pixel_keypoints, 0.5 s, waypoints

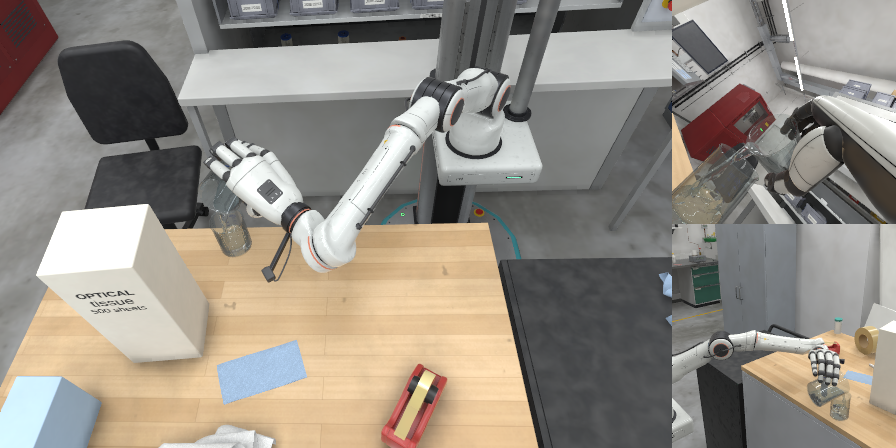R -228 -94 981, -51 -22 83, -52 -70 -50, 83, tips 21 14 177, 30 119 178, 6 119 178, -17 114 172, -38 122 156. Camera 846, -7 -62 -79

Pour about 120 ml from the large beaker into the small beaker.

R413447499407455496380410501t500531496i499483499m500490498r500498500l499505499
